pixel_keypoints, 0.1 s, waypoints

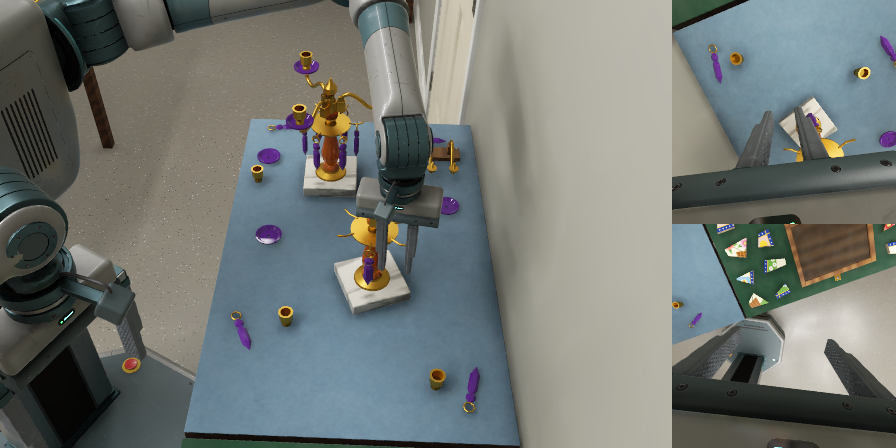R -260 180 725, -1 71 71, -50 61 -61, 128. L 100 66 1170, 1 71 71, -98 -14 16, 32. Base. Camera 1821, 0 -71 -71

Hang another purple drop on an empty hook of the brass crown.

R221652499301678499201839499 L582518486561588486592595487 B500500500
